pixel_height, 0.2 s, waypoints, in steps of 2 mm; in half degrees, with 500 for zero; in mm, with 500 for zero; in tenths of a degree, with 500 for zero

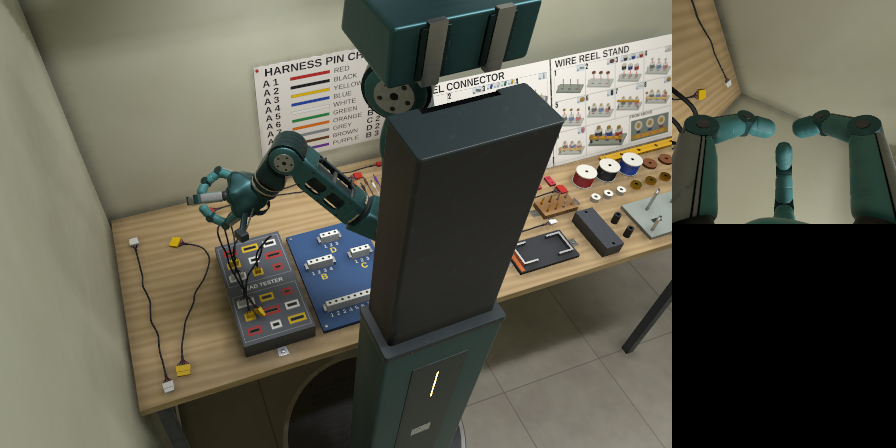R -269 862 827, -93 35 15, -29 -91 29, 22, tips 0 -19 136, 16 9 137, -17 10 136. Base. Camera 1924, 1 75 67, 100 -2 0

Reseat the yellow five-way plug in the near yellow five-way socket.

R195201532500500500501i500500499m500500500 B489500500
